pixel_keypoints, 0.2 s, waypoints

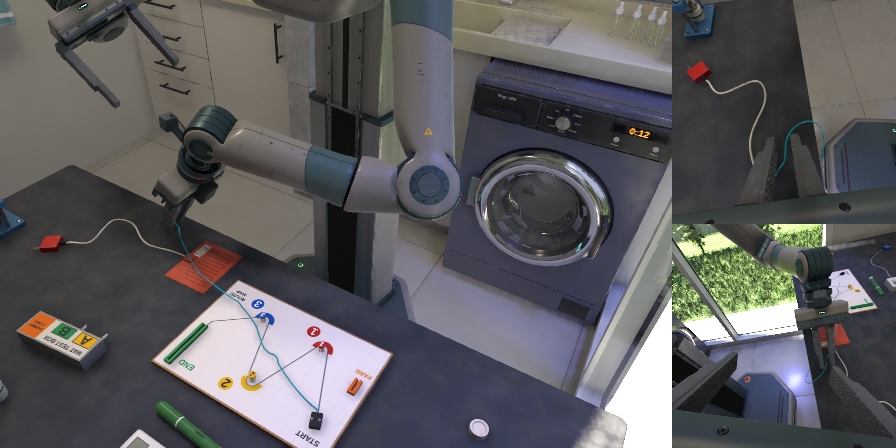R -356 -269 970, 66 74 15, -65 66 -38, 128. L -312 -10 999, -46 50 73, 50 -53 68, 20. Base. Camera 651, 1 -78 -62

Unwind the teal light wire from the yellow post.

R261206500339250500276316500 L353440502345483504328501500
